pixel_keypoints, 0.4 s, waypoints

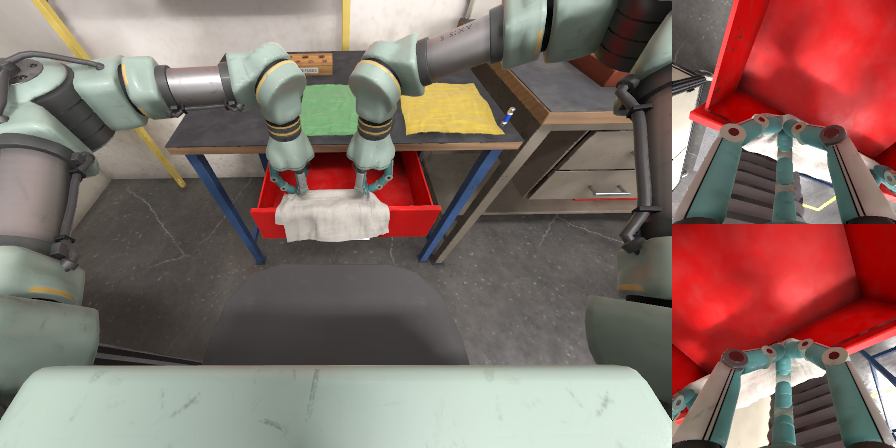R 71 -84 548, 2 57 82, 51 70 -50, 0, tips 0 -8 144, 10 4 143, -5 2 144. L -91 -82 550, 1 57 82, 50 -71 49, 1, tips 0 8 145, 11 -5 145, -5 -2 144. Base. Head 0 55. Camera 1189, -1 -57 -82

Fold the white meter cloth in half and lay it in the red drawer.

R531391572525445559530453560t500511494i488495493m515492490 L455392569464448555461454562t500489494i484508491m513507492 B500500500
